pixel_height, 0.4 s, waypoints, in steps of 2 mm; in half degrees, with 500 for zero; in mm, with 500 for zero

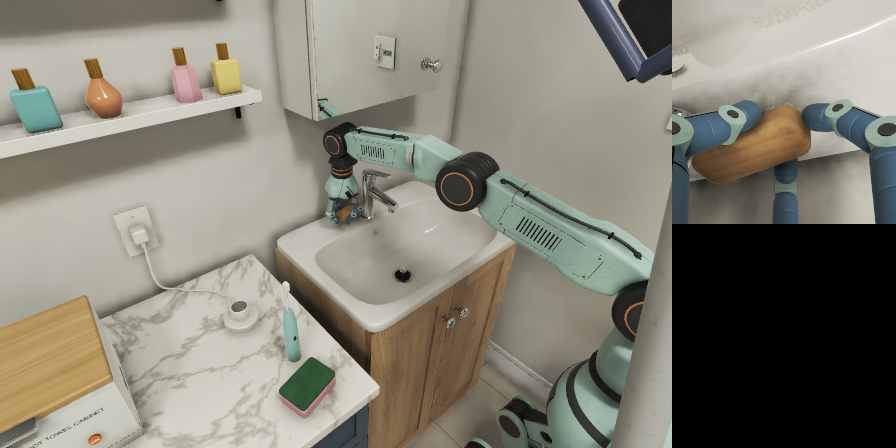R 1 612 969, -2 99 12, -98 -4 18, 34, tips 0 -27 146, 19 11 145, -22 15 146. Camera 1487, -1 55 83, 100 3 0

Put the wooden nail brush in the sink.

R340215444500500500485t500512495i492495496m512489493
